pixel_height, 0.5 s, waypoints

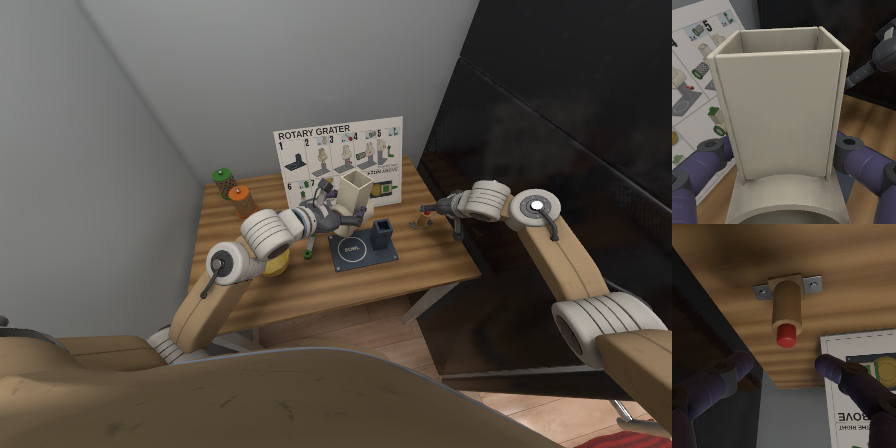R 307 536 434, 2 82 57, -100 0 4, 44, tips 0 -31 146, 0 30 147. L 36 410 354, 64 41 66, 72 0 -70, 47, tips 0 32 146, 0 -31 146. Base. Camera 660, 0 82 58, 100 0 0

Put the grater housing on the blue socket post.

R435209123500500500499t500500500i500500500 L389194247512566479485t500474491i500537485 B500500500
